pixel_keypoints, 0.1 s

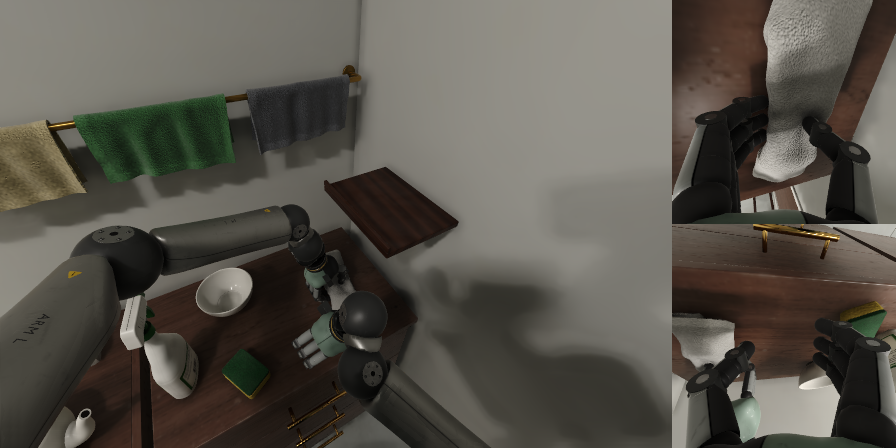R -36 264 628, -34 50 80, -75 36 -55, 69, tips 0 -44 145, 23 43 146, 0 43 146, -23 43 147. L -13 181 800, 24 58 78, 84 -53 14, 39, tips 0 31 146, 23 -26 147, 0 -26 147, -23 -26 147. Base. Head -8 42. Camera 706, 0 -74 -67

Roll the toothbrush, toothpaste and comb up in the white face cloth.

R502655500499653503467689497t500500500i500500500m500500500r500500500 L481565501500586499487599502t500489497i500504499m500505498r500505498
